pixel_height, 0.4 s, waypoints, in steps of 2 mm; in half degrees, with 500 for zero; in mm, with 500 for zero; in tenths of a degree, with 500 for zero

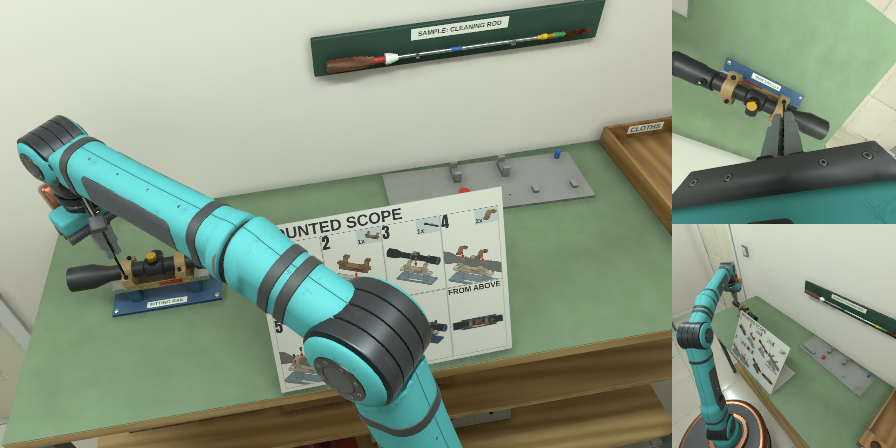R -451 720 663, 0 100 0, -66 0 -75, 4. Base. Camera 1757, -5 72 70, 100 7 0

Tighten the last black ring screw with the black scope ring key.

R110248518499379500501 B500500500
